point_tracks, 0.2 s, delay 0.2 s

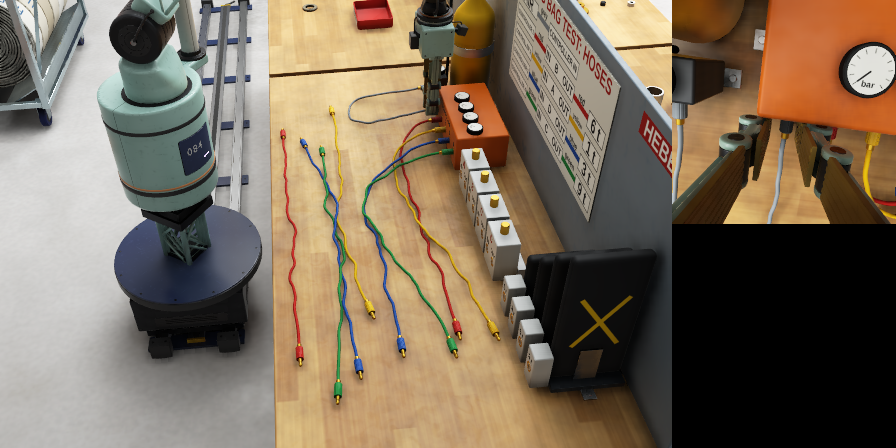R 255 -325 1961, 4 76 65, 8 65 -76, 29. Base. Camera 1895, -4 -76 -65
0: (431.6, 61.8, 1.884)
1: (428.1, 97.5, 1.980)
2: (431.4, 106.8, 1.943)
base: (0.000, 0.000, 0.000)

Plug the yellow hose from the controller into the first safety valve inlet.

0: (428.6, 60.2, 1.879)
1: (425.4, 96.1, 1.975)
2: (428.5, 105.4, 1.938)
base: (0.000, 0.000, -0.001)
